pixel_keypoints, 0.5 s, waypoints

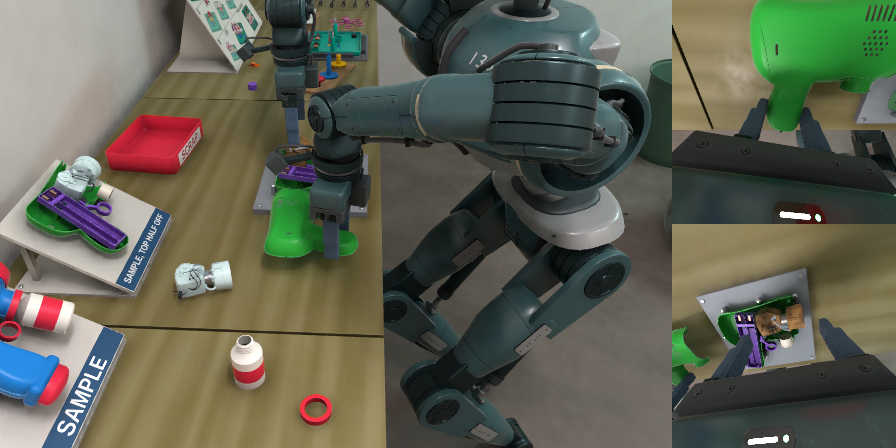R -73 -184 1046, 3 82 58, 5 -58 81, 93. L 2 24 845, 0 80 60, 28 -58 77, 45. Base. Camera 579, 0 -80 -60

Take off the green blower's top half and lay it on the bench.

R456260490457376494463333493 L500429509505513504495546512 B500500500
